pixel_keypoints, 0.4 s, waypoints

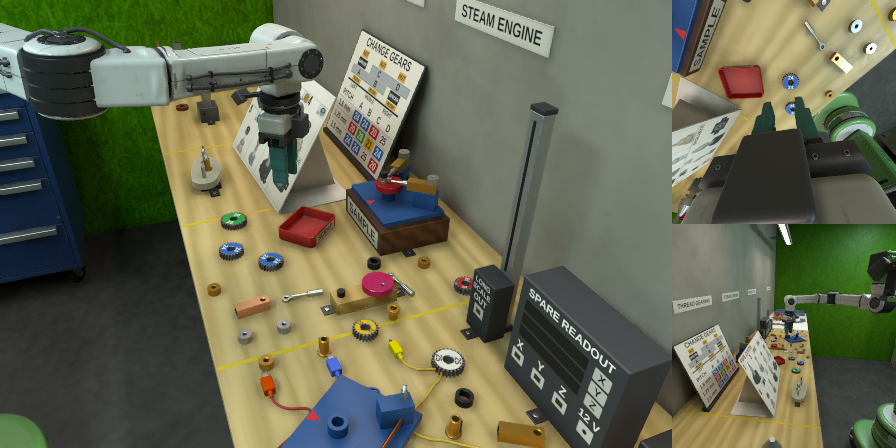R -95 -97 1025, 1 84 53, -33 51 -80, 31. Base. Camera 683, 0 -84 -54

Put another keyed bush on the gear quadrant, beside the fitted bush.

R445330499454414497444430502 B542409459
